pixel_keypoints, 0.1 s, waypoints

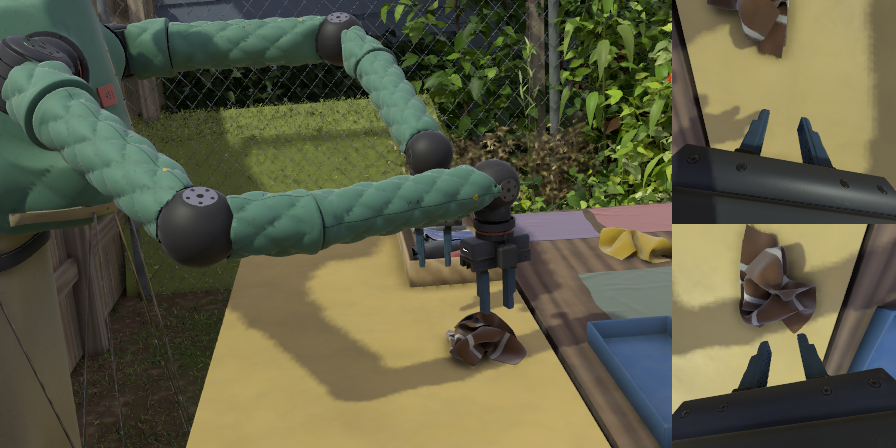R 276 136 1559, 8 96 27, 93 -17 33, 35. L 191 69 1750, 8 96 27, -99 4 16, 38. Base. Camera 679, -8 -96 -27

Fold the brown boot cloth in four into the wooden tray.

R660520500650624498675614501 L594462500
